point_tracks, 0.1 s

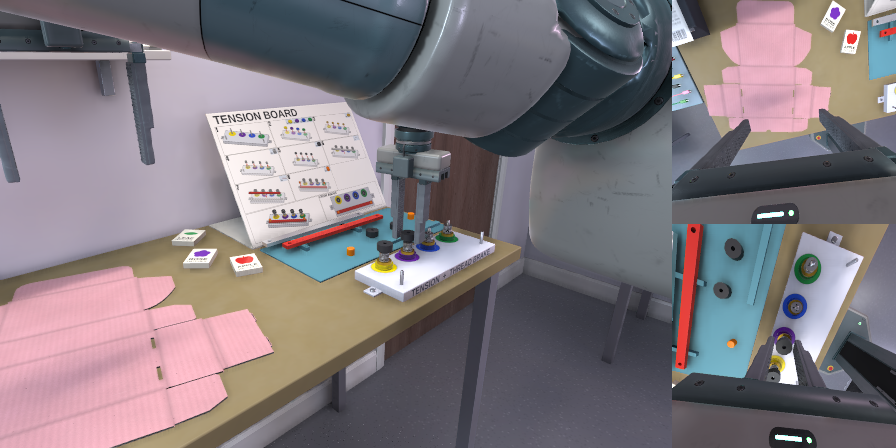R 141 19 851, 1 94 35, 79 21 -57, 36. L -293 -73 508, 0 94 35, 80 -21 56, 128. Base. Camera 380, 0 -94 -35
0: (410.7, 172.8, 0.809)
1: (394.8, 229.9, 0.867)
2: (420.3, 236.2, 0.835)
10: (60.1, 49.2, 0.466)
11: (149.3, 152.5, 0.549)
12: (5.3, 169.4, 0.467)
base: (0.000, 0.000, 0.000)

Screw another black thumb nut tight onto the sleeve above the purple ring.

0: (411.0, 172.7, 0.809)
1: (393.1, 232.9, 0.851)
2: (421.6, 232.9, 0.851)
10: (60.3, 49.1, 0.466)
11: (149.4, 152.5, 0.549)
12: (5.3, 169.3, 0.466)
